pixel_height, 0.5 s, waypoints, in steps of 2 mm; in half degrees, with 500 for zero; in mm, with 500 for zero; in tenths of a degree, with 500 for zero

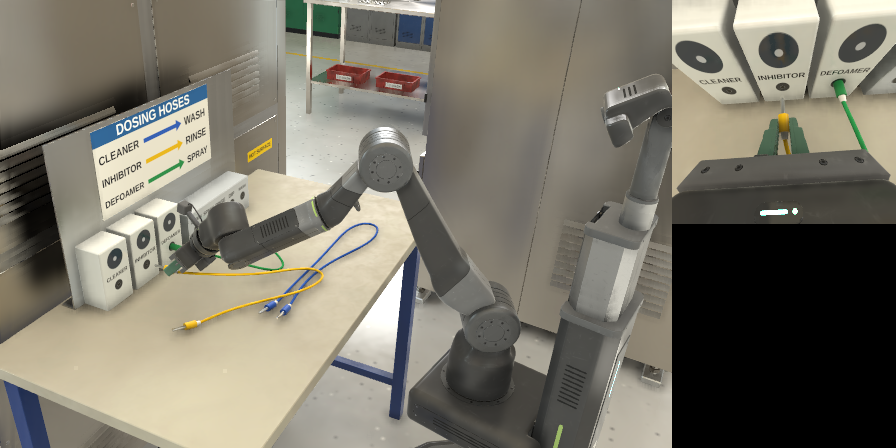R -348 809 1261, -65 70 29, 40 0 91, 15. Base. Camera 1693, 2 48 88, 100 -3 0

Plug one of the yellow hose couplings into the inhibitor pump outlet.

R169268439500501500485 B500500500
